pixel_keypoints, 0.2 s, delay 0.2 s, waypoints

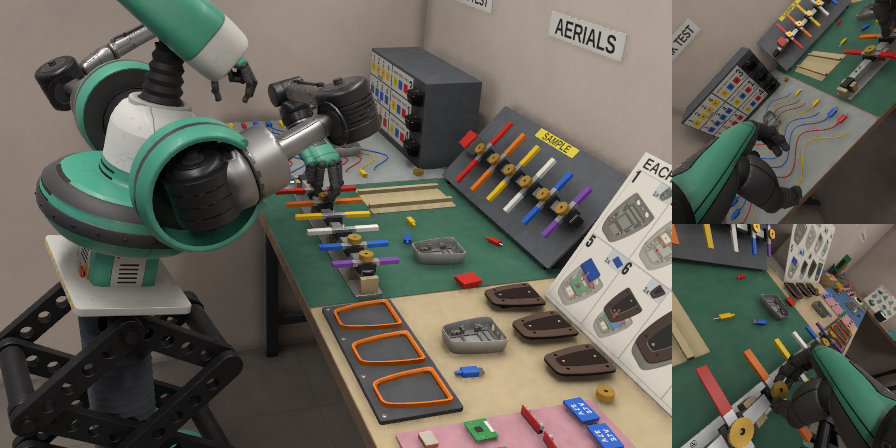R -25 -63 1545, -3 90 43, 65 34 -68, 16, tips 15 32 124, 24 64 126, 6 62 125, -10 43 56, -22 42 51. L -254 -313 1823, -4 90 43, -100 -1 -6, 50, tips 15 -14 125, 24 -79 125, 7 -80 125, -10 -40 66, -21 -39 59. Base. Camera 670, 4 -91 -42

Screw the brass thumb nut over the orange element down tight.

R489370499477449496496454503t499497500i500502500m500503500r500499500l500500500 L395235500384308500409309500t500501500i501500500m500500500r500500500l500500500 B500500500
